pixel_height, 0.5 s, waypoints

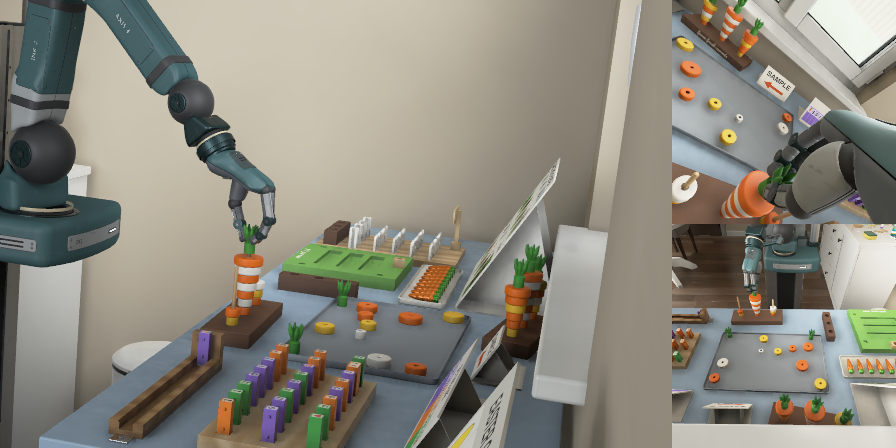R -104 358 1782, 5 100 -3, 87 -6 -48, 7, tips 15 36 124, 23 56 125, 6 59 125. Base. Camera 515, 2 18 98, 100 -10 0

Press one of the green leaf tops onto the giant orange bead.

R249242143500499500493t500512496i499496499m500492496 B500500500
